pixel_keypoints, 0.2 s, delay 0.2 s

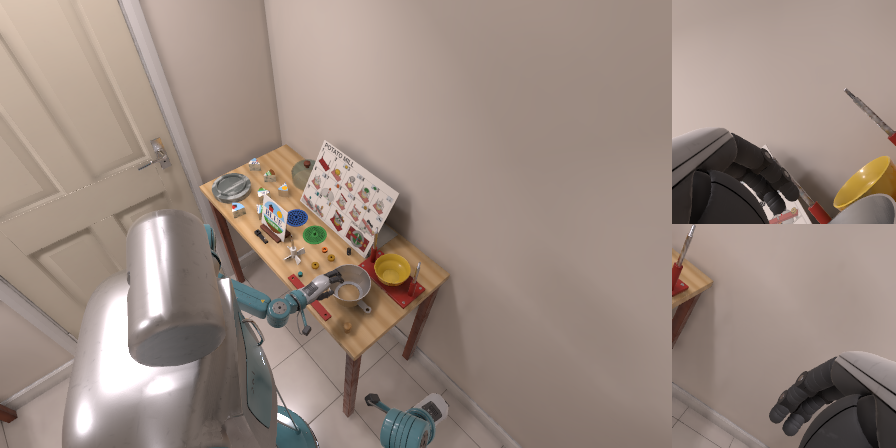R 191 436 844, -3 65 76, 84 -40 38, 40, tips 16 20 124, 24 75 125, 7 75 125. L -4 205 1243, 51 11 85, -52 83 20, 36, tips 15 -21 124, 24 -72 125, 6 -73 125. Base. Camera 1211, 0 -66 -75

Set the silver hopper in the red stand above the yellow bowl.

R596766500t500500500i500500500m500500500 L471598506488604503496588503t500500500i500500500m500500500 B500500500
